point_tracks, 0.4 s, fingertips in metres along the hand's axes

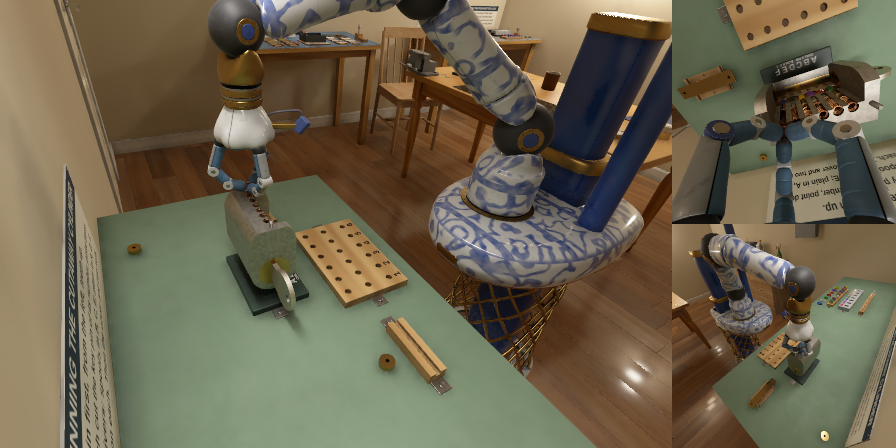R -149 -58 653, -7 81 58, -32 53 -79, 6, tips 0 -10 132, 9 5 132, -10 6 131. Base. Camera 514, 7 -81 -58
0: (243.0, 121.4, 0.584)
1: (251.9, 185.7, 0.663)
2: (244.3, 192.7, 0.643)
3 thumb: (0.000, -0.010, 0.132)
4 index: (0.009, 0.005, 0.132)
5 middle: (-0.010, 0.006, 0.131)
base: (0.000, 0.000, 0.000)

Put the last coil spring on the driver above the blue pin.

0: (243.4, 125.3, 0.587)
1: (251.9, 188.9, 0.666)
2: (244.6, 195.8, 0.647)
3 thumb: (0.000, -0.011, 0.132)
4 index: (0.010, 0.005, 0.132)
5 middle: (-0.011, 0.006, 0.131)
